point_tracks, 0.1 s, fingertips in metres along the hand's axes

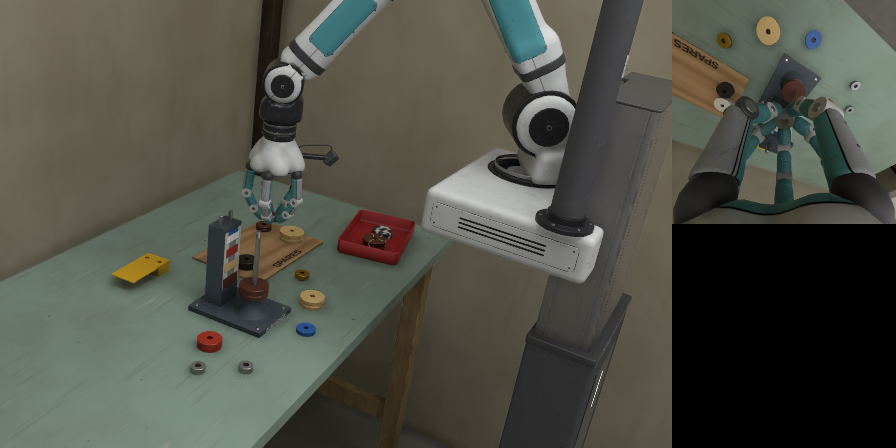R -119 -21 1419, -12 90 42, -76 19 -62, 21, tips 0 -18 147, 17 -6 146, 11 15 146, -11 15 147, -17 -6 147. Camera 789, 12 -90 -41
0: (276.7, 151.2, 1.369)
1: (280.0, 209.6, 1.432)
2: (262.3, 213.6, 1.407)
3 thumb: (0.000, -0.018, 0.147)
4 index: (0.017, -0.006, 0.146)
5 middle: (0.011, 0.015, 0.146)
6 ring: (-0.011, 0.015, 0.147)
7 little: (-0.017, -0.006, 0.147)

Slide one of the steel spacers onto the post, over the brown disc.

0: (266.0, 156.4, 1.353)
1: (266.0, 216.0, 1.411)
2: (255.1, 218.9, 1.394)
3 thumb: (0.000, -0.009, 0.142)
4 index: (0.007, -0.003, 0.140)
5 middle: (0.005, 0.006, 0.140)
6 ring: (-0.003, 0.005, 0.141)
7 little: (-0.005, -0.002, 0.141)
